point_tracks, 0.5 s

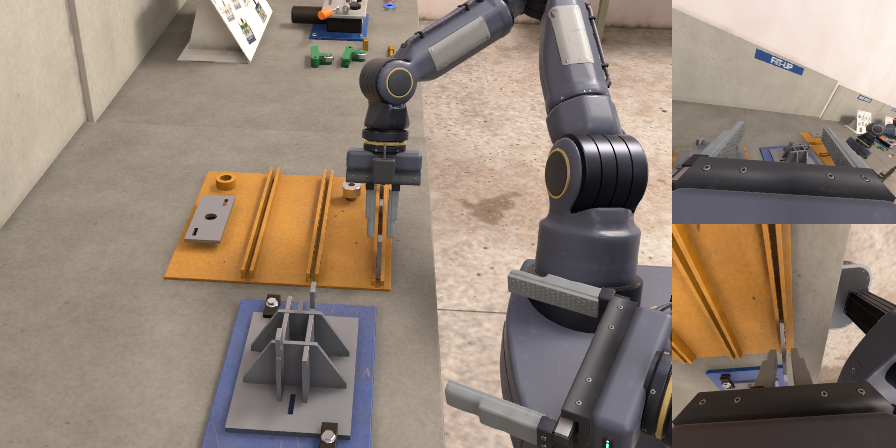R 69 7 1230, -3 98 22, 100 5 -5, 19. L 125 89 631, -84 -24 48, 51 -66 56, 110. Base. Camera 736, 2 -84 -54
0: (383.5, 149.8, 1.203)
1: (366.9, 227.1, 1.231)
2: (392.6, 228.3, 1.229)
10: (650.7, 388.4, 0.573)
11: (524.5, 279.2, 0.668)
12: (458.6, 400.9, 0.595)
base: (0.000, 0.000, 0.000)

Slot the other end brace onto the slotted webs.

0: (382.3, 170.3, 1.221)
1: (365.9, 246.0, 1.249)
2: (391.2, 247.2, 1.247)
10: (650.2, 388.1, 0.574)
11: (524.2, 278.9, 0.668)
12: (458.2, 400.5, 0.595)
